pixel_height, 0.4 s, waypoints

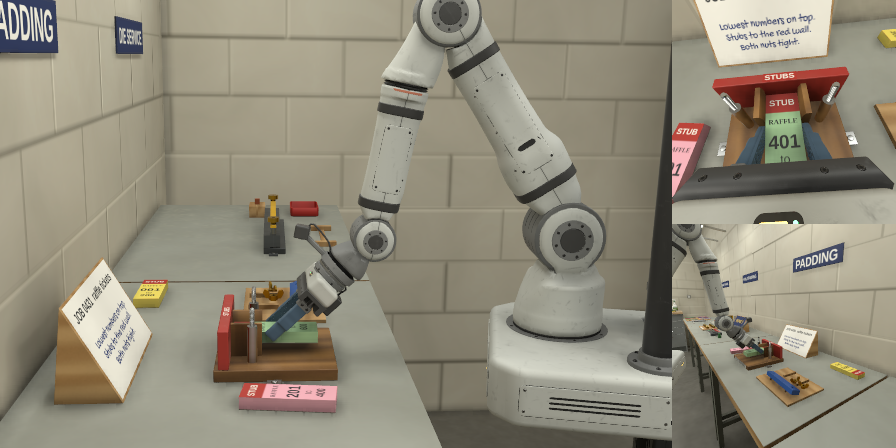R -97 444 1285, -72 69 -5, -7 0 100, 50. Base. Camera 502, 0 20 98, 100 -1 0

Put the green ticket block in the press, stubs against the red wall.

R270335041500500500490 B500500500
